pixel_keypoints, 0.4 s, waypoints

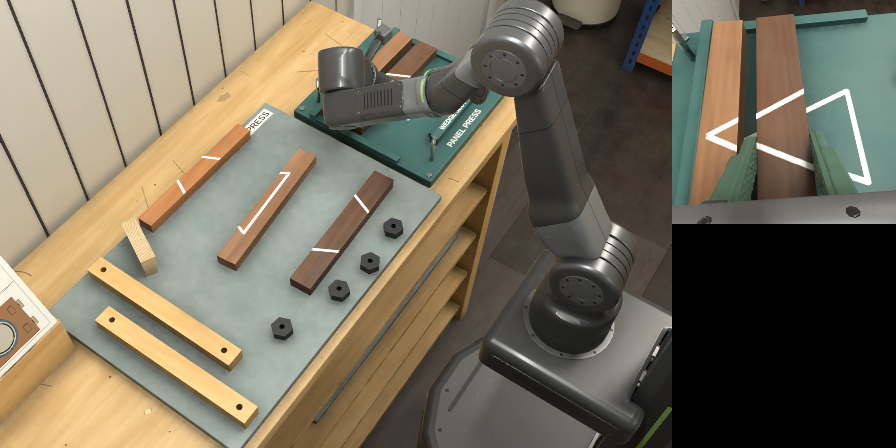R 97 -262 1590, 40 -1 92, 81 47 -34, 42. Base. Camera 1175, 0 -59 -81

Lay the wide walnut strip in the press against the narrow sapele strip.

R525287501538291500559306502 B500500500
